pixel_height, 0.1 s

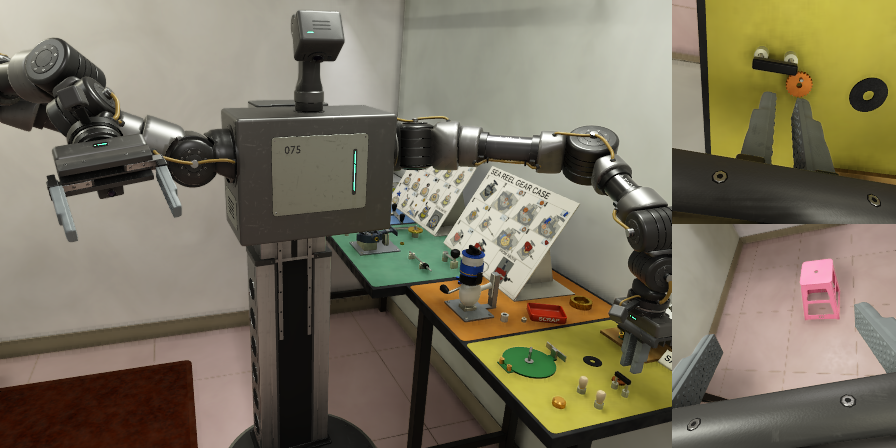R -252 206 584, 49 50 -71, -85 9 -52, 110. L 599 589 859, 0 100 0, -24 0 97, 15. Base. Camera 642, 1 34 94, 100 -2 0

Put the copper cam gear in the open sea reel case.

R124216436 L630363051 B500500500
